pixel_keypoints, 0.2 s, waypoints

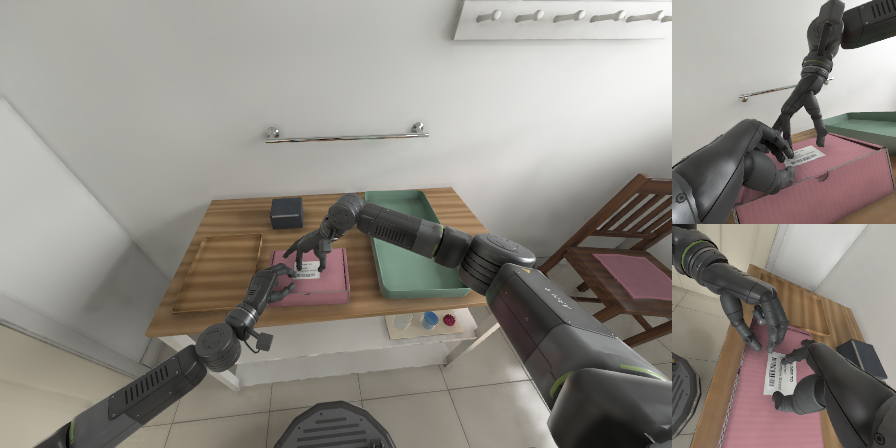R -59 126 650, 10 81 57, -94 -11 31, 75, tips 15 33 124, 23 96 127, 4 150 106, -17 142 101, -38 123 85. L -124 158 621, 51 8 86, 2 99 -10, 12, tips 15 -35 124, 23 -61 126, 6 -61 125, -10 -40 66, -21 -39 60. Base. Head -5 42. Camera 633, 0 -73 -69

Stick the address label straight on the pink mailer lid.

R468516503492568499459560505t500500500i501503500m500500500r501501499l500500501 L419594501455594500454572502t499506501i500500500m500500500r500500500l500500500 B500500500 E499499
